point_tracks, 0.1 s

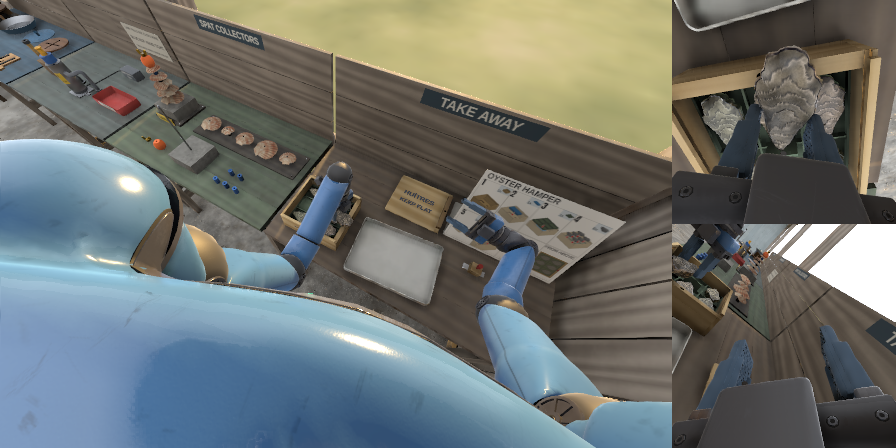R 401 -42 740, -81 -55 17, 38 -73 -57, 66. L 9 -41 867, -1 48 88, -76 57 -32, 42. Base. Camera 878, 0 -46 -89
0: (490.7, 230.6, 0.719)
1: (448.0, 219.9, 0.764)
2: (466.0, 199.9, 0.715)
10: (338.0, 194.1, 0.761)
11: (331.2, 216.9, 0.857)
12: (343.4, 208.0, 0.877)
base: (0.000, 0.000, 0.000)

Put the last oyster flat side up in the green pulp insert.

0: (490.6, 230.6, 0.719)
1: (448.0, 219.9, 0.764)
2: (466.0, 199.9, 0.715)
10: (323.2, 184.3, 0.771)
11: (319.5, 207.4, 0.868)
12: (329.0, 199.1, 0.886)
base: (0.000, 0.000, 0.001)
